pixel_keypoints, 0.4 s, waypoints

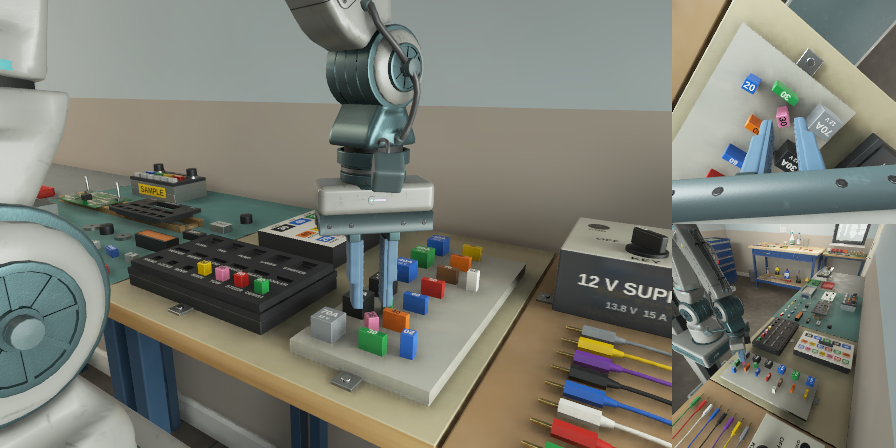R 37 73 481, 1 96 28, -99 5 -13, 20. Base. Camera 275, 0 -96 -29

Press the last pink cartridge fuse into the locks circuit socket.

R538437501554603500517606502 B500500500
